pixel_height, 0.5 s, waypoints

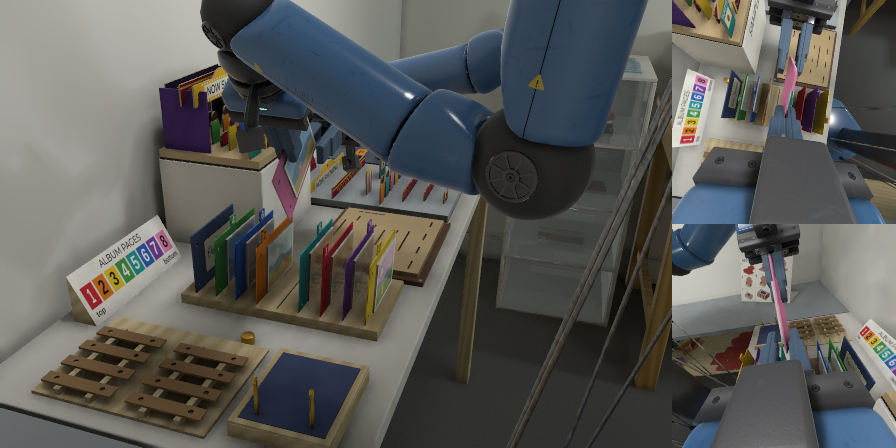R -32 296 894, -31 14 -94, -95 -2 31, 18. L -59 265 810, 16 81 57, 95 3 -31, 4. Base. Camera 509, 0 42 91, 100 0 0

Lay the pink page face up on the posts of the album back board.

R312149213500500500482 L288147245500500500496 B500500500
